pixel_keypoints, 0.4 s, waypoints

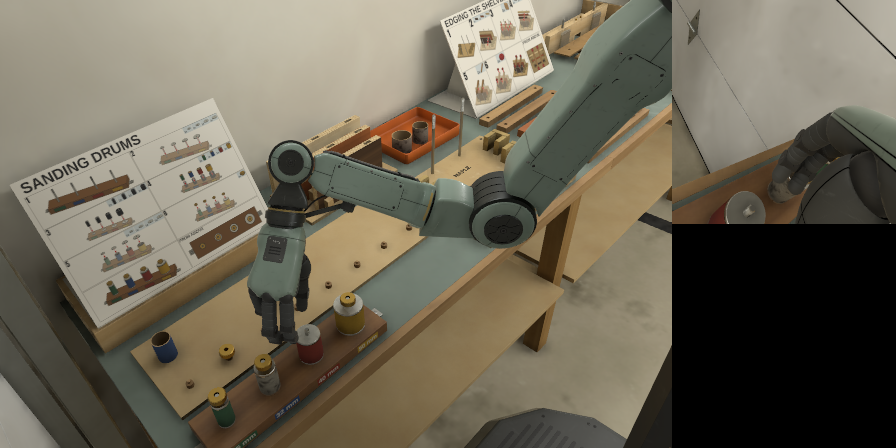R -71 160 912, 8 78 62, -31 62 -72, 50, tips 20 21 148, 31 90 150, 8 90 150, -13 49 75. Base. Camera 815, -9 -77 -63

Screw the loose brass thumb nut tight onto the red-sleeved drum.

R380563519405619514386659522t500500500i500501500m500500500r500499505 B500500500
